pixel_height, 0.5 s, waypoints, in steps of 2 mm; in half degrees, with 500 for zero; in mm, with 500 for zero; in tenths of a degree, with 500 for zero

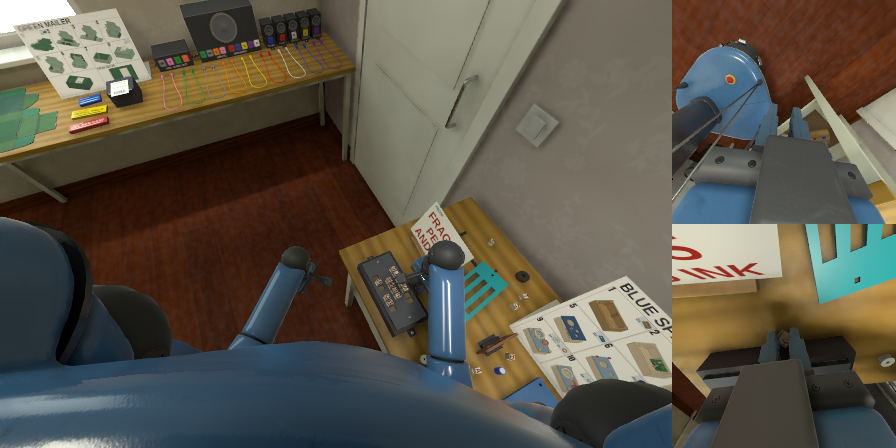R 255 791 250, 0 100 0, 44 0 -90, 18. L -108 889 282, 0 100 0, 51 0 86, 20. Base. Camera 1587, 0 86 51, 100 0 0

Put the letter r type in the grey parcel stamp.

R423284394500500500498 L303284349 B500500500
